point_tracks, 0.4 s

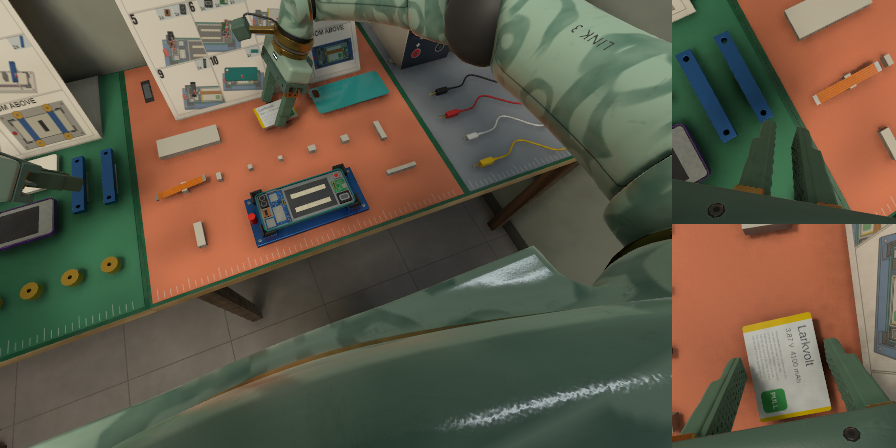R -127 -237 606, -39 55 74, -46 -81 36, 65. L -392 -62 427, 14 1 99, 94 31 -13, 15. Base. Camera 481, 0 -41 -91
0: (288.7, 49.2, 0.517)
1: (281.0, 121.2, 0.590)
2: (265.1, 93.2, 0.621)
10: (-57.3, 162.6, 0.309)
11: (73.4, 183.5, 0.425)
12: (53.4, 176.3, 0.430)
base: (0.000, 0.000, 0.000)

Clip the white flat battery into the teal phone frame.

0: (288.6, 49.0, 0.517)
1: (279.7, 119.0, 0.593)
2: (266.1, 94.9, 0.619)
